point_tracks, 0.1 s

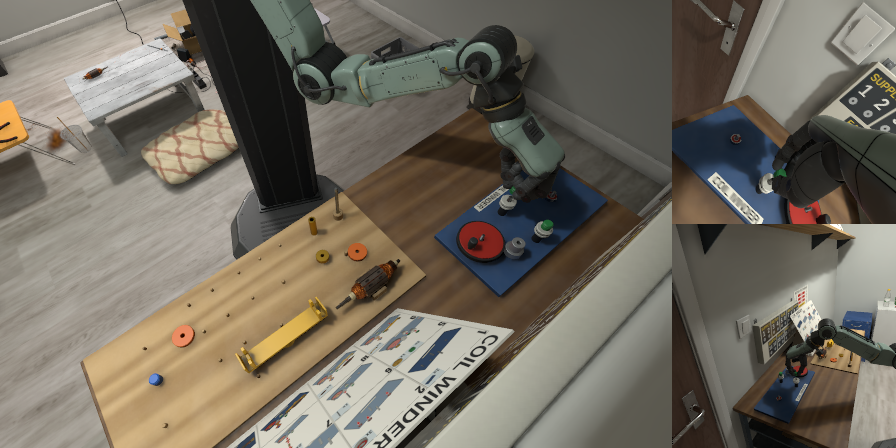R 349 -74 704, 7 56 83, 71 55 -43, 6, tips 20 43 148, 32 68 150, 8 68 150, -13 51 68. Base. Camera 673, -5 -54 -84
0: (540.3, 137.8, 0.605)
1: (509.3, 181.1, 0.709)
2: (521.9, 188.0, 0.698)
3: (0.020, 0.043, 0.148)
4: (0.032, 0.068, 0.150)
5: (0.008, 0.068, 0.150)
6: (-0.013, 0.051, 0.068)
base: (0.000, 0.000, 0.000)

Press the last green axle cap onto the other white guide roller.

0: (537.4, 141.5, 0.612)
1: (509.1, 184.7, 0.715)
2: (518.6, 189.9, 0.706)
3: (0.021, 0.064, 0.140)
4: (0.029, 0.057, 0.146)
5: (0.007, 0.057, 0.145)
